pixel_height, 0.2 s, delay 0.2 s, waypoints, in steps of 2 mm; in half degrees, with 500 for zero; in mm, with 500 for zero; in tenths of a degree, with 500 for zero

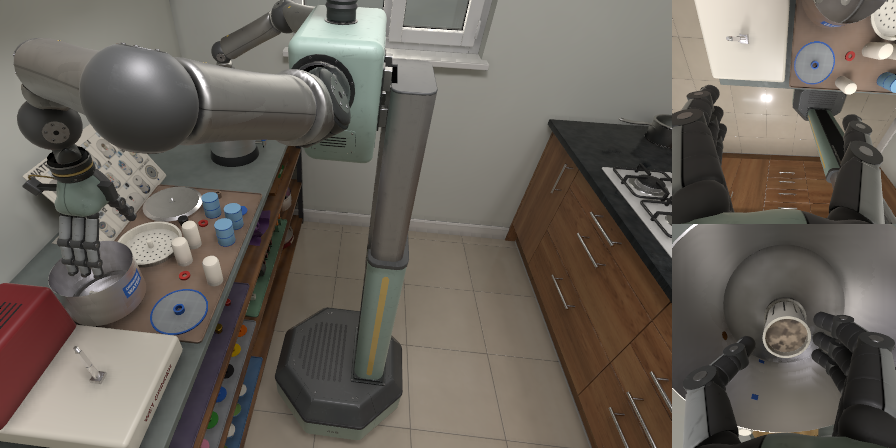R -410 761 1460, -4 100 -1, -99 -3 15, 63, tips 0 -41 145, 23 39 146, 0 39 147, -23 39 146. L -407 502 515, 0 100 0, 12 0 99, 126, tips 0 76 145, 23 -74 147, 0 -74 147, -23 -74 147. Base. Camera 1723, 2 66 75, 100 -3 0

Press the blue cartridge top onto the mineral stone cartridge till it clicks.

R229117513501470500476t500514500i500486500m500487500r500486500 L108239610500500500500 B500501501
